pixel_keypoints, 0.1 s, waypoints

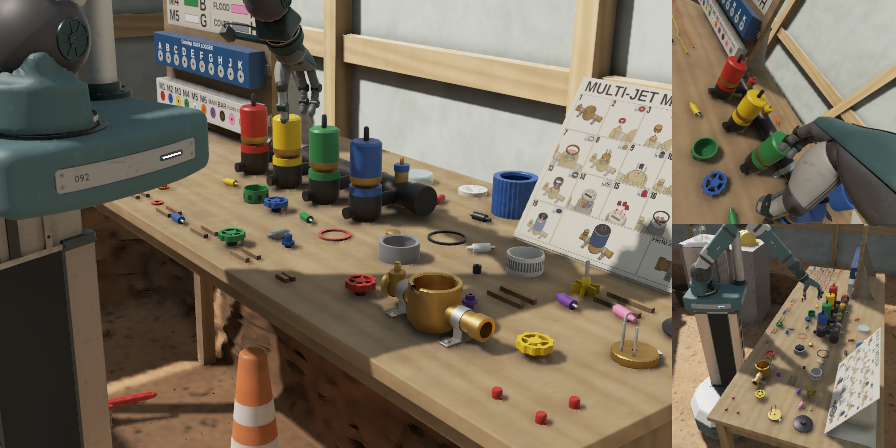R -71 -202 1572, 0 95 32, 47 -29 84, 65, tips 15 6 124, 24 87 125, 6 87 126. Base. Camera 504, 1 -95 -32

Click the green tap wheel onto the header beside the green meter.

R448249487438357487461346485t500501500i500501500m500500500 B500500499
